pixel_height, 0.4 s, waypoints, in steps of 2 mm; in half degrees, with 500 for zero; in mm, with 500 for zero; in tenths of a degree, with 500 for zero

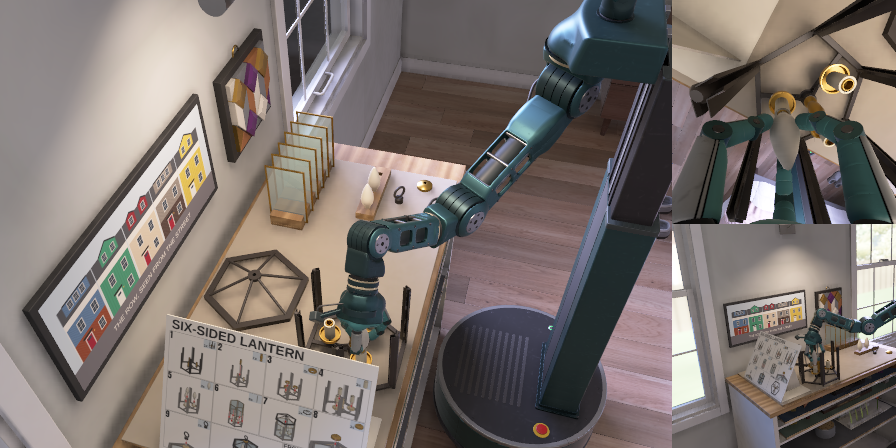R 18 1141 789, -1 100 5, 22 -5 97, 30, tips 0 -23 152, 20 12 152, -20 11 152. Base. Camera 2116, -2 71 70, 100 3 0

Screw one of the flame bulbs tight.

R360337487500513501485t500504498i495497498m505497498
